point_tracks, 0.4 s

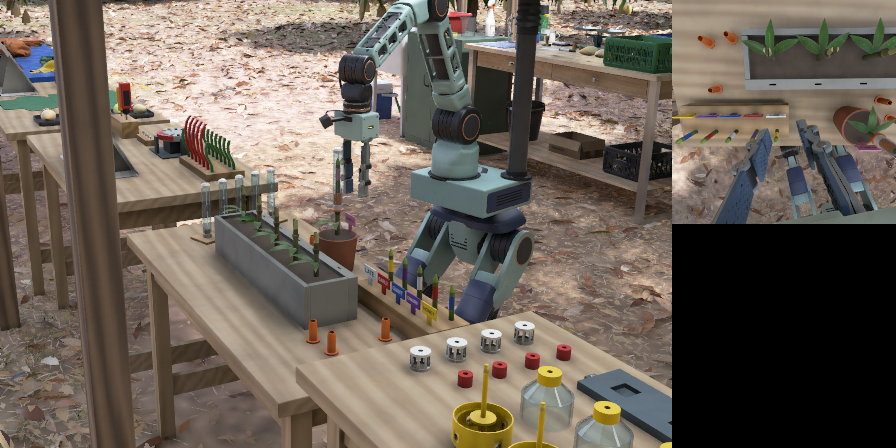R 47 -91 2045, 0 95 32, -67 -24 70, 40. Camera 1550, 1 -95 -31
0: (355.3, 136.4, 2.007)
1: (363.3, 187.9, 2.024)
2: (346.3, 182.8, 2.066)

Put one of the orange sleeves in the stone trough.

0: (365.3, 169.5, 1.958)
1: (373.4, 222.1, 1.974)
2: (355.7, 216.2, 2.016)
